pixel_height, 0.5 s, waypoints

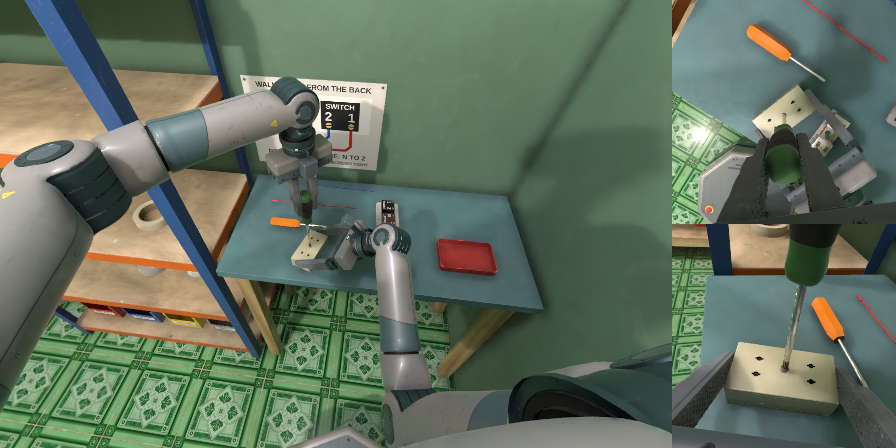R -68 692 506, -74 58 36, 43 0 90, 109. L -72 527 506, 0 100 0, 82 0 57, 29. Base. Head -17 49. Camera 724, 0 76 65, 100 0 0

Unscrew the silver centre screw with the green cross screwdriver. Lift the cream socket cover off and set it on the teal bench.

R310247032500500500490 L305207193499402500490 B500500501
